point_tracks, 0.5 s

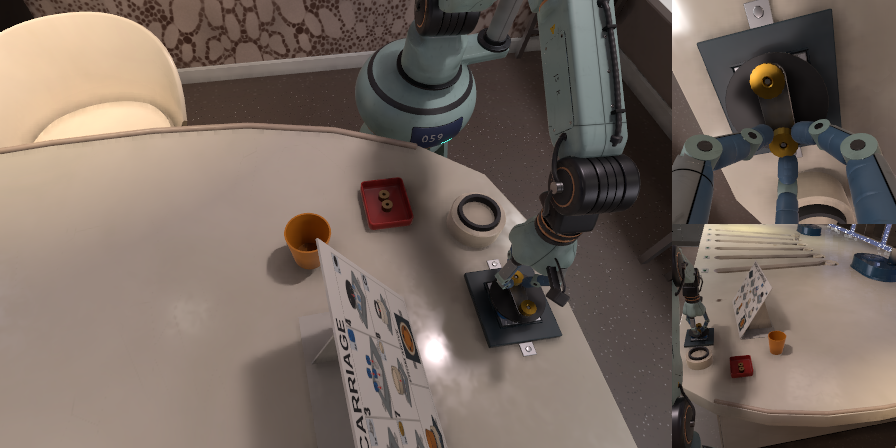R 311 88 726, 0 54 84, -83 -47 30, 21, tips 0 -19 147, 17 6 146, -13 12 146. Base. Camera 723, 1 -54 -84
0: (545.2, 238.6, 0.625)
1: (527.5, 280.3, 0.720)
2: (504.6, 268.3, 0.732)
3: (0.000, -0.019, 0.147)
4: (0.017, 0.006, 0.146)
5: (-0.013, 0.012, 0.146)
base: (0.000, 0.000, 0.000)

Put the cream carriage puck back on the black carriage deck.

0: (544.8, 238.7, 0.625)
1: (530.3, 282.1, 0.718)
2: (501.1, 266.7, 0.733)
3: (0.000, -0.025, 0.147)
4: (0.021, 0.011, 0.146)
5: (-0.021, 0.012, 0.147)
